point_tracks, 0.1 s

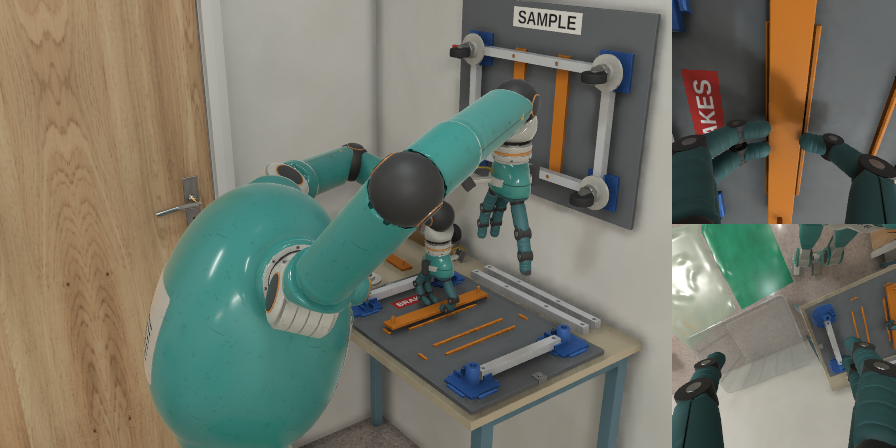R 274 36 1220, 3 93 38, -20 -36 91, 126, tips 0 -75 146, 12 74 147, -12 74 147. L 238 198 1789, 3 93 38, 54 30 -79, 27, tips 0 24 130, 12 -21 131, -12 -21 131. Base. Camera 1691, -3 -93 -38
0: (509.2, 174.5, 1.174)
1: (524.3, 263.9, 1.153)
2: (487.6, 228.4, 1.286)
3: (0.000, -0.075, 0.146)
4: (0.012, 0.074, 0.147)
5: (-0.012, 0.074, 0.147)
10: (436.6, 260.9, 1.744)
11: (442.2, 310.8, 1.771)
12: (429.3, 303.0, 1.808)
13: (0.000, 0.024, 0.130)
14: (0.012, -0.021, 0.131)
15: (-0.012, -0.021, 0.131)
base: (0.000, 0.000, 0.000)

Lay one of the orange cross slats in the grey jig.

0: (509.1, 174.4, 1.174)
1: (524.2, 263.8, 1.153)
2: (487.5, 228.3, 1.286)
10: (436.7, 263.9, 1.745)
11: (440.3, 312.4, 1.778)
12: (431.5, 307.0, 1.804)
13: (0.000, 0.017, 0.127)
14: (0.012, -0.015, 0.129)
15: (-0.012, -0.016, 0.129)
